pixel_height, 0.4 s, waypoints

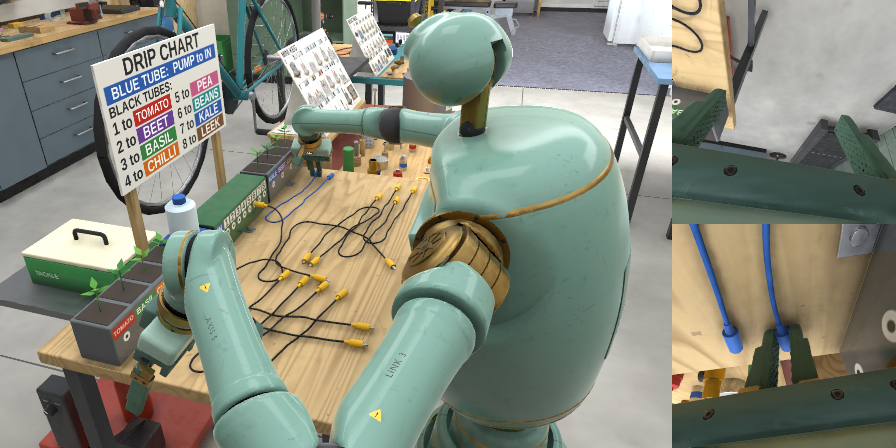R -73 677 1526, 8 92 39, -98 0 20, 12. L -241 526 540, -40 90 14, -31 1 -95, 110. Base. Camera 692, -1 49 87, 100 2 0

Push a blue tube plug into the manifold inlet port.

R315166033500500500488 L162370166 B500500500
